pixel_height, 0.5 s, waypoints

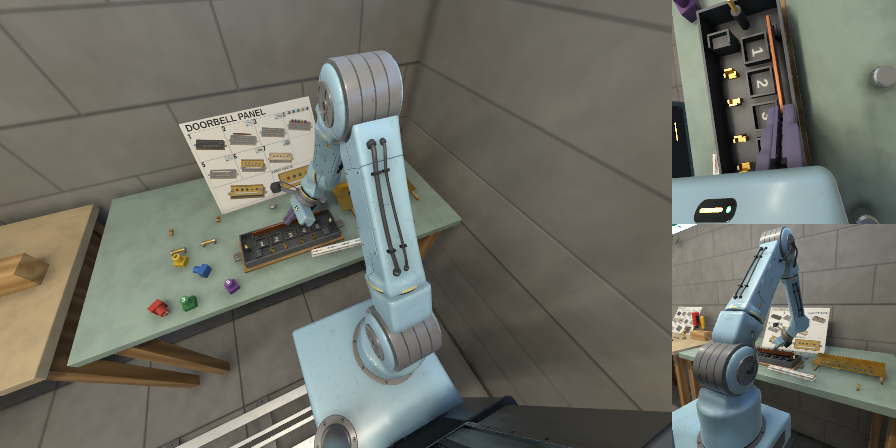R -153 554 447, -63 73 -26, -38 0 92, 3. Base. Camera 613, 0 79 61, 100 0 0

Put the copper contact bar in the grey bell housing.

R285219057500500500497 B500500500
